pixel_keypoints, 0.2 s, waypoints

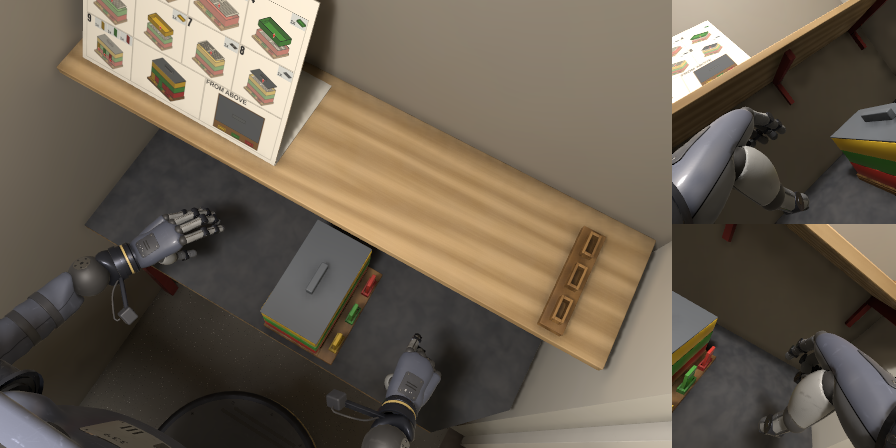R 125 253 1118, 5 3 100, 51 -86 0, 57, tips 15 -2 124, 15 96 125, 6 44 74, -9 40 66, -21 39 60. L -262 32 1198, 59 -8 80, -63 57 53, 84, tips 14 3 124, 21 -96 125, 4 -96 125, -13 -96 122, -27 -94 107. Base. Camera 2115, 3 -35 -94

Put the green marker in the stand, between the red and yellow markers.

done
